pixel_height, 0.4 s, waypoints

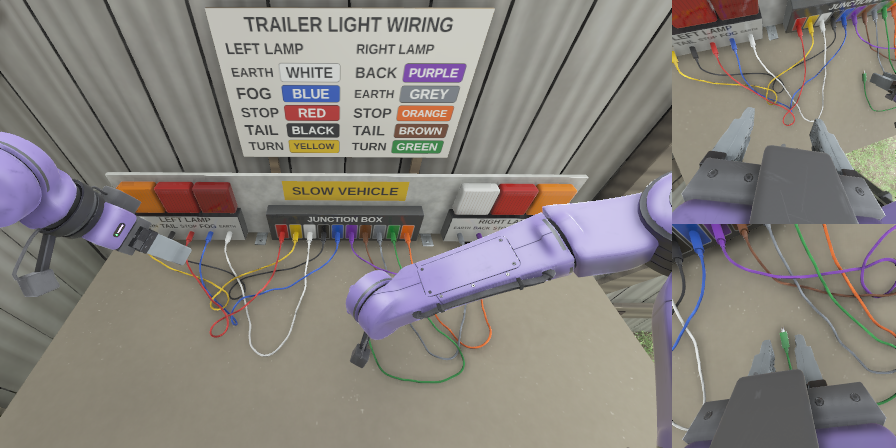R 77 558 306, 8 87 49, 99 1 -17, 30. L -279 367 299, 26 91 33, 89 -9 -44, 76. Base. Head 0 46. Camera 625, 0 72 69, 100 0 0

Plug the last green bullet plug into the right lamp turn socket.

R372301067500500500500 L059251299500513511506 B500500500
